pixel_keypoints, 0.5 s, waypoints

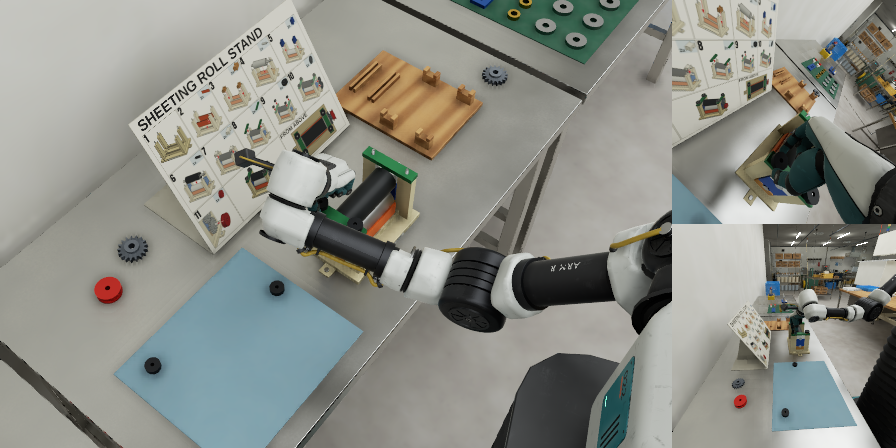R -27 -40 1348, 0 57 82, 41 -75 52, 13, tips 14 28 124, 16 66 125, 7 45 63, -10 42 56, -22 42 51. Base. Camera 1233, 0 -57 -82

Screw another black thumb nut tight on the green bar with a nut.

R483399501491476500480453501t502500500i500501500m500500501r500500500l501499500 B500500500
